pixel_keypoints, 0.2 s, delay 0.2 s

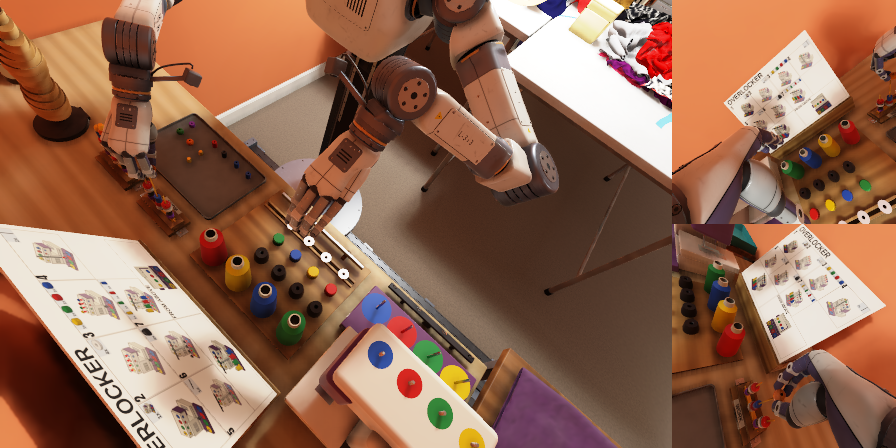R -377 -116 693, -21 48 85, -4 87 -50, 11, tips 14 33 125, 24 60 126, 6 59 125, -10 41 60, -21 41 54. L -31 -39 577, -22 48 85, 65 -57 50, 96, tips 15 12 123, 21 -106 124, 4 -106 125, -13 -107 122, -28 -104 102. Base. Camera 1550, 22 -48 -85

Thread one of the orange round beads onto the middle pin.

R294355505313413499310424507t502507498i499495498m500498500r500500500l501500501 L495393500 B500500500
